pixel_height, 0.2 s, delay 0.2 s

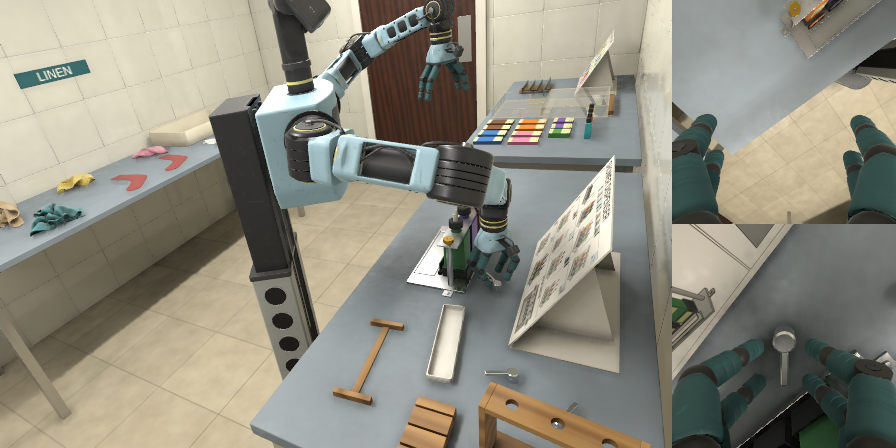R 282 652 868, 0 100 0, -97 0 -23, 34, tips 18 -25 131, 19 25 131, -19 25 131, -19 -25 131. L 274 285 1294, 0 100 0, -93 0 -37, 112, tips 19 66 131, 19 -67 131, -19 -66 131, -19 66 131. Base. Camera 686, -8 46 89, 99 17 0

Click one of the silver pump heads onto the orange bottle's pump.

R492278021500500500497t500503500i500497500m500497500r500503500 L443090401500500500499t500500500i500500500m500500500r500499500 B500500500
